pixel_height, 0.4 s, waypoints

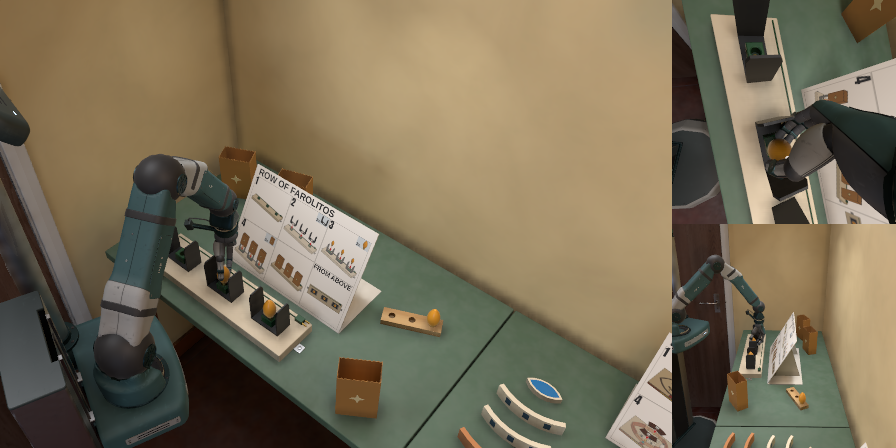R -274 1357 1171, -3 80 -60, 4 60 80, 35, tips 16 22 124, 24 71 125, 7 72 125. Base. Camera 1451, 2 70 71, 100 -2 0

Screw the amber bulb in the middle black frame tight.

R223273094500579500483t501514497i499495499m499493498 B500500500
